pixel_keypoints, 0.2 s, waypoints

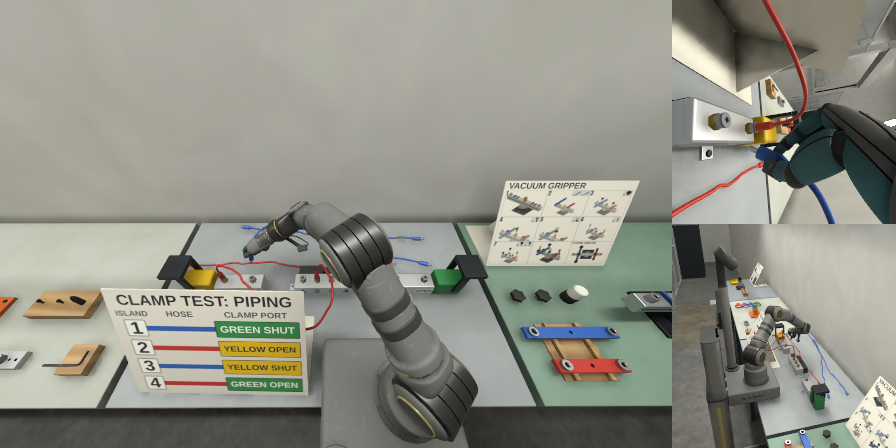R -259 91 684, -53 38 76, -70 30 -65, 3, tips 15 28 104, 14 49 105, 5 38 52. Base. Camera 701, 0 -66 -75

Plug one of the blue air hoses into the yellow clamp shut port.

R426535479415547479411550488t499512496i502489496m500499500 B500500500
